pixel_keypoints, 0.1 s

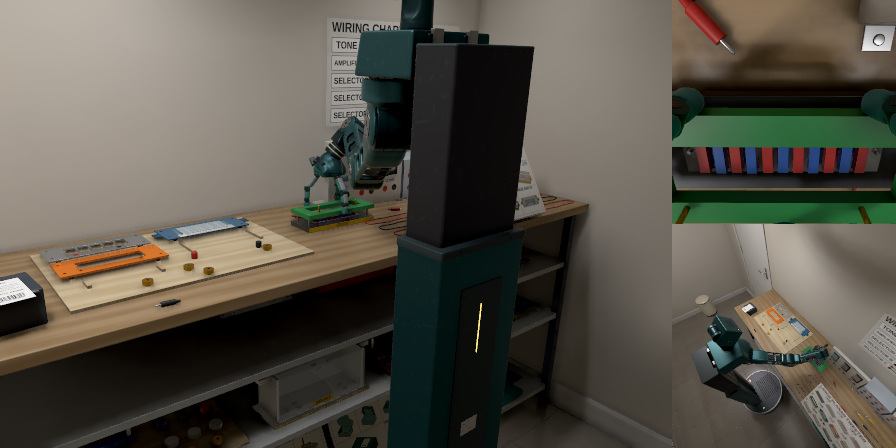R -21 -63 1727, -2 95 30, 99 -2 13, 126, tips 0 -70 154, 59 34 154, -67 39 152. Base. Camera 503, 2 -96 -29

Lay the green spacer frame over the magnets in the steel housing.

R493414501471471501513470500t500505501i489493501m519489503
